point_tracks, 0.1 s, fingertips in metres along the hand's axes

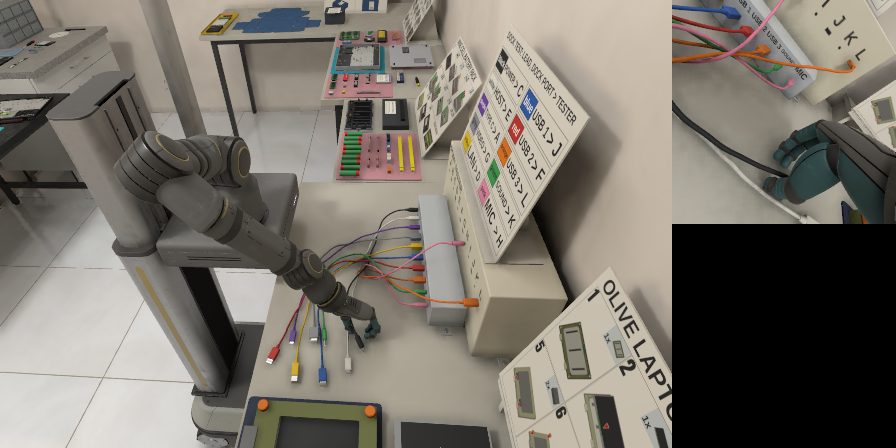R 51 232 879, 4 77 63, 98 8 -17, 21, tips 12 23 104, 20 56 105, 5 56 105. Base. Camera 776, -5 -74 -67
0: (358.1, 293.3, 0.803)
1: (349.2, 328.7, 0.882)
2: (367.9, 331.0, 0.876)
3 thumb: (0.012, 0.023, 0.104)
4 index: (0.020, 0.056, 0.105)
5 middle: (0.005, 0.056, 0.105)
base: (0.000, 0.000, 0.000)

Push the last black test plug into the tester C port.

0: (358.1, 293.4, 0.803)
1: (349.0, 328.8, 0.882)
2: (368.0, 331.2, 0.875)
3 thumb: (0.013, 0.023, 0.105)
4 index: (0.021, 0.057, 0.106)
